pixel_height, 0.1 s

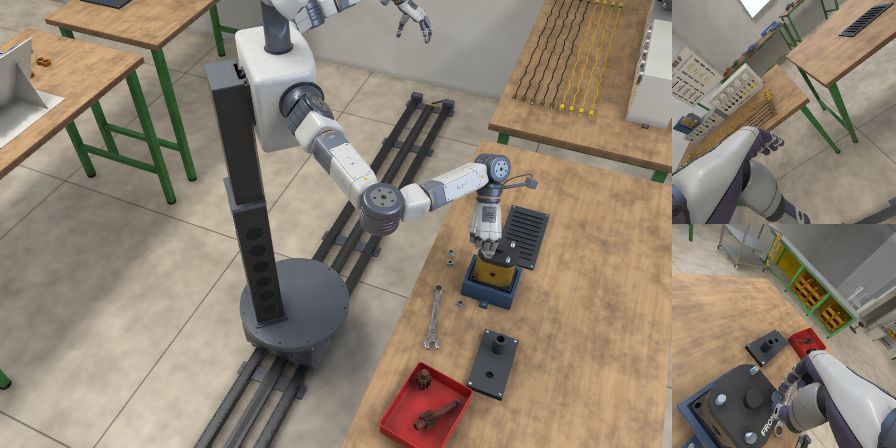R 360 1189 1015, 0 100 0, -13 0 -99, 6, tips 15 32 124, 16 61 125, 7 45 63, -10 43 56, -22 42 51. L 256 1155 2055, 0 100 0, -92 0 39, 96, tips 15 10 123, 21 -103 125, 4 -104 126, -13 -104 122, -29 -103 103. Base. Camera 1372, -2 73 69, 100 3 0

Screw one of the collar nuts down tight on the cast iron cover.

R486250182500461500504t501498500i500503500m500500500r500499500l501499501 L412036217500500500500t500500500i500500500m500500500r500500500l500500500 B500500500
